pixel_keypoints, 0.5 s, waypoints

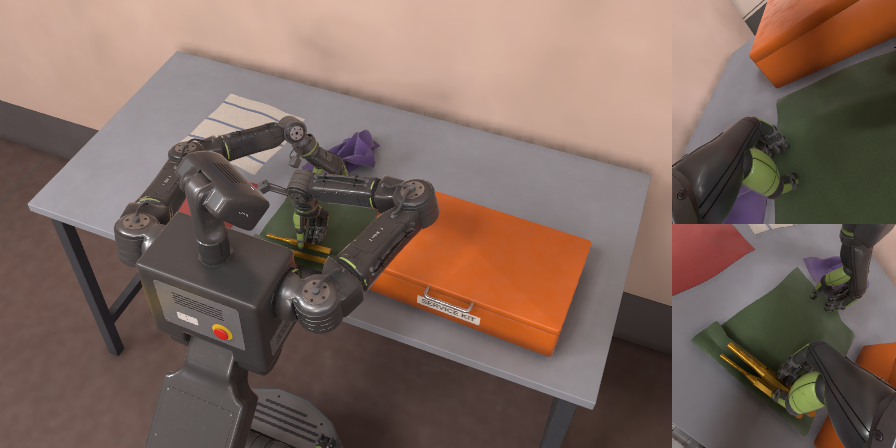R -85 46 1999, -9 91 41, 24 -37 89, 10, tips 16 34 125, 22 60 127, 5 58 125, -13 56 121, -27 53 109. L -20 -94 2174, -3 71 70, -100 -7 4, 36, tips 15 -21 125, 21 -72 125, 4 -72 125, -12 -72 121, -28 -75 109. Base. Camera 1562, -2 -67 -74

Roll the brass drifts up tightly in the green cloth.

R470464506466531506468527501t501522491i498484494m500494497r500498499l500500499 L493400500480448500503450500t500500500i500501500m500499500r500500500l500500500 B500500500
